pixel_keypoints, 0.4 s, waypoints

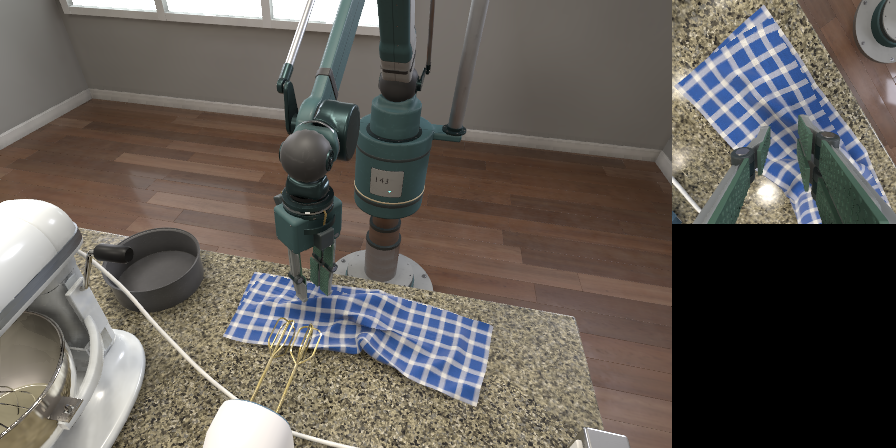R -51 126 852, -1 78 63, 77 -39 50, 37. Camera 723, 0 -77 -63

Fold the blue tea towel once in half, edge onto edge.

R488554466482638447492613463
